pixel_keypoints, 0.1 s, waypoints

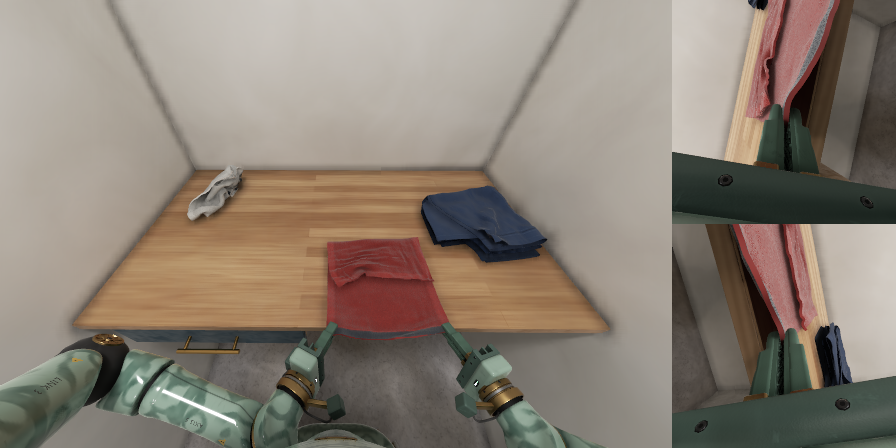R 258 246 518, -30 -50 81, 1 -85 -52, 3. L -10 243 515, 47 -44 76, 0 87 50, 3. Base. Head 0 46. Camera 1369, 0 -70 -72

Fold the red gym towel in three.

R659735470610657481612650490 L465727472495657482495649490 B500500500 E502500
